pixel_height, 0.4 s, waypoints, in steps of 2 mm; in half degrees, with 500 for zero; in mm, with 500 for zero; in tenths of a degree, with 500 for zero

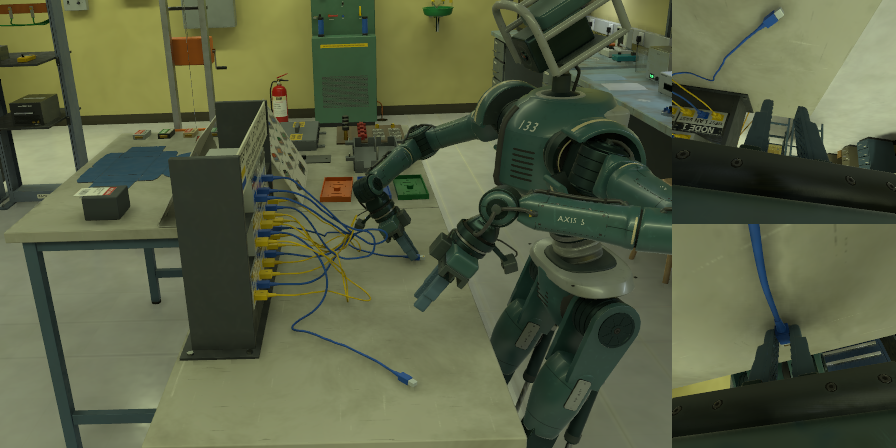R 173 739 1651, 54 84 -10, 18 0 98, 14. L 128 557 1058, -58 81 7, -13 -1 -99, 25. Base. Camera 1615, -1 37 93, 100 3 0

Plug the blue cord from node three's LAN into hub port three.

R412249443500500500486
